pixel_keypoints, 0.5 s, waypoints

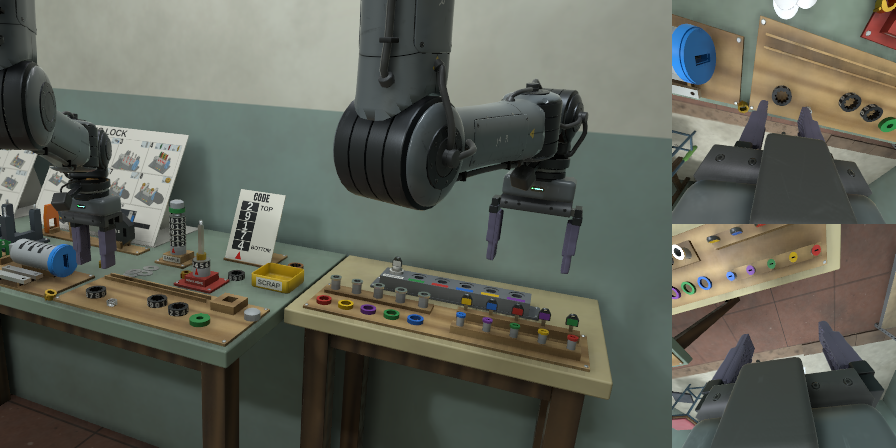R 286 49 798, -5 96 27, 90 16 -40, 94. L -454 66 1013, -5 96 27, 95 12 -27, 45. Base. Camera 1244, 5 -96 -27

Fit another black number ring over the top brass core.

R702429500 L256505516275599516247591515 B500500500
